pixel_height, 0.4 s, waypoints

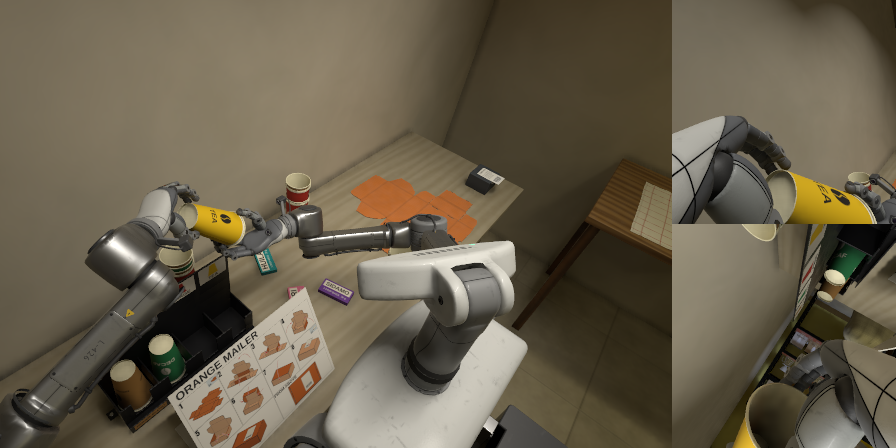R -168 694 689, -58 -71 -39, -54 70 -47, 74, tips 12 7 134, 25 98 135, 7 98 135, -11 94 131. L -224 603 617, 31 77 55, 30 48 -83, 60, tips 13 -14 134, 25 -91 136, 7 -90 135, -10 -44 71. Base. Camera 1164, 9 69 72, 99 -12 0

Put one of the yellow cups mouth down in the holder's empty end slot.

R228225470500500500497t499502500i500499500m500499500r500499500 L194216557500500500492t500495500i500503500m500503500r500500498
